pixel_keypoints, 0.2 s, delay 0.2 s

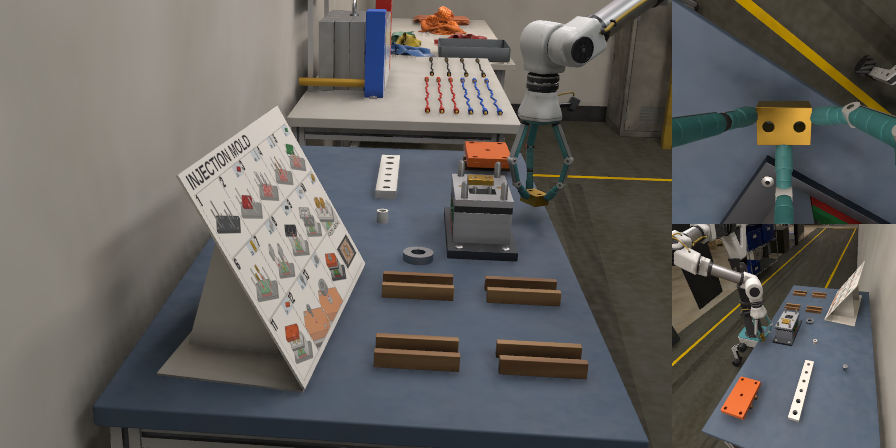R 386 -62 1653, -1 94 33, -5 33 -94, 38, tips 0 -31 199, 26 16 199, -12 7 199. Base. Camera 532, 1 -94 -33

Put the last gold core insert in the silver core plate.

R693313468684401465692410472t500513497i484488495m515492494 B500500500
